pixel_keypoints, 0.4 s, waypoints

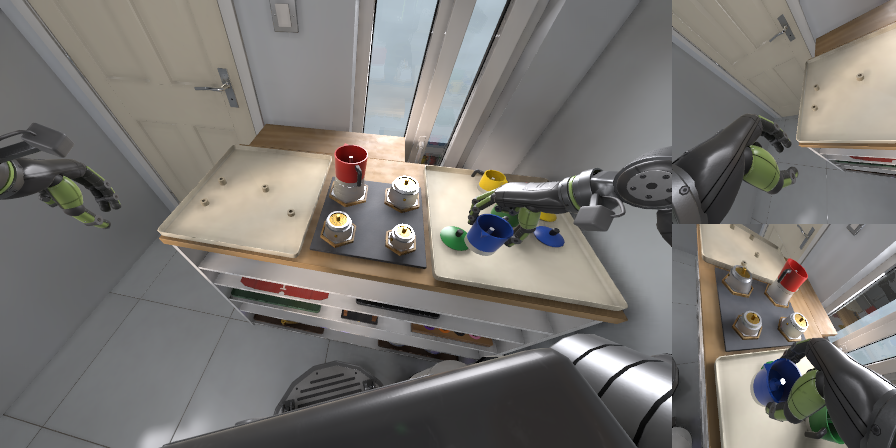R 332 11 476, 1 64 76, -59 -61 53, 62, tips 15 9 124, 24 86 126, 6 86 125, -10 42 56, -22 42 51. L -414 -20 401, 1 63 78, 36 72 -59, 31, tips 16 -24 124, 23 -69 125, 6 -70 125, -10 -40 66, -21 -39 59. Base. Camera 501, 0 -64 -77

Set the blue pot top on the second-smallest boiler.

R635420512627496534594480487t501518499i499491500m500491499r500500501l501499501 L200395501267495505273469497t500500500i500500500m500500500r500500500l500500500 B500500500
